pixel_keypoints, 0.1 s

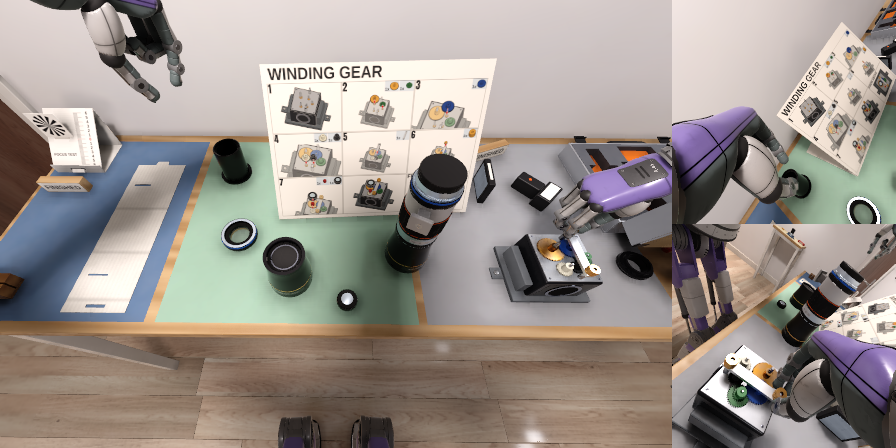R 412 6 483, 0 55 84, -100 4 -3, 11, tips 15 33 125, 23 58 126, 6 58 126, -10 40 66. L -220 -179 355, 0 54 84, -50 73 -47, 11, tips 15 -28 124, 15 -65 126, 6 -44 74, -10 -40 66. Base. Head 0 57. Camera 524, 0 -54 -84

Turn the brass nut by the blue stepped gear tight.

R799434500742505499731504501t500506497i500497499m500497498r500500500 L258118500316299497337279503t500501500i500500500m500500500r500500500 B500500500 E500500
